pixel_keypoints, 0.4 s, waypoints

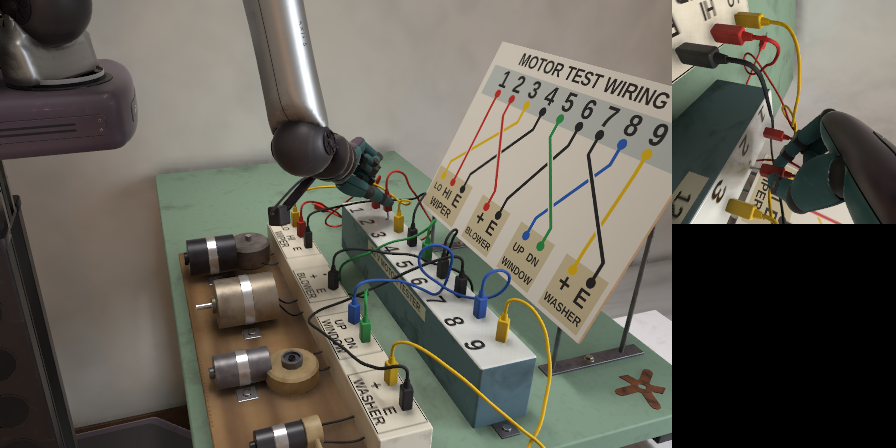R 75 -43 933, 77 43 48, -31 -41 86, 0, tips 17 37 124, 17 58 125, 7 45 63, -10 43 56, -22 42 51. Base. Camera 489, 0 -90 -43

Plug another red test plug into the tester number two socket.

R486403501t503519493i501481492m500501499r500500500l500500499 B500500500
